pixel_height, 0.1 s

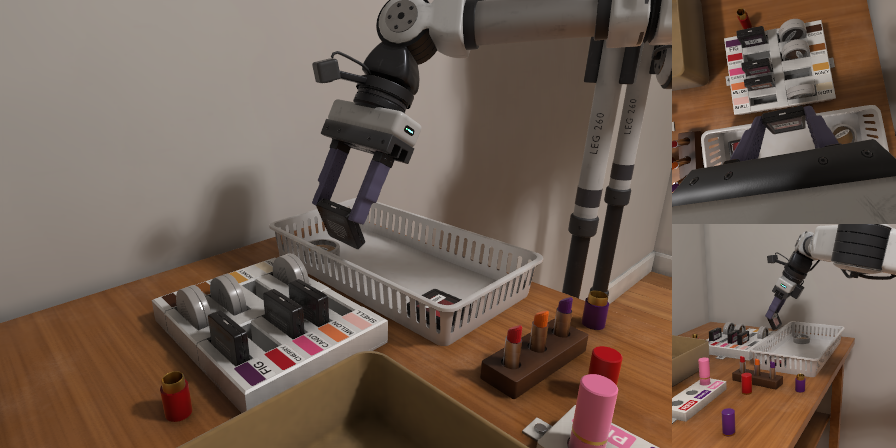R -1 190 561, -40 87 -29, -67 -6 74, 55. Camera 316, -1 36 93, 100 3 0

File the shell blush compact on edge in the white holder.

R336220119478502520495
